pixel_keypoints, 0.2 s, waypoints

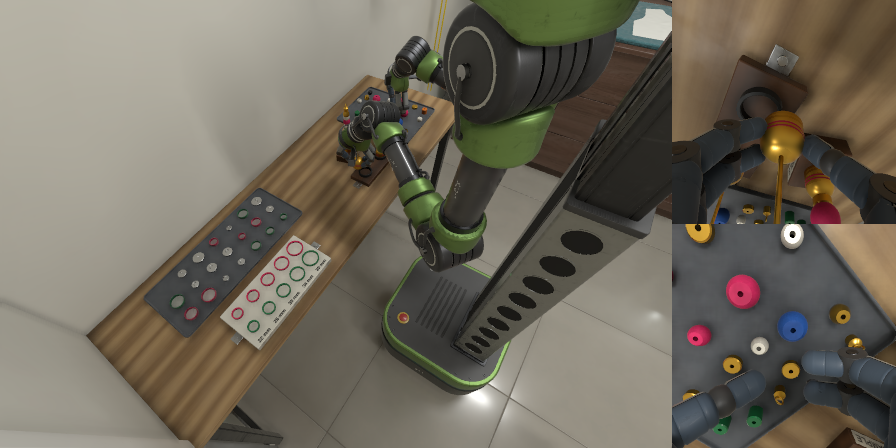R 203 -397 1149, 3 57 82, 25 79 -56, 24, tips 0 -21 129, 12 20 131, -12 20 131. L 66 -197 1023, 13 32 94, -97 -15 19, 25, tips 0 21 145, 12 -21 146, -12 -20 147. Base. Camera 1629, -8 -56 -82

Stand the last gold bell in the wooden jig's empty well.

R550296518545335519550349515t500500500i500500500m500500500 L525374501522405500532406502t500495499i500504499m500504499 B500500500
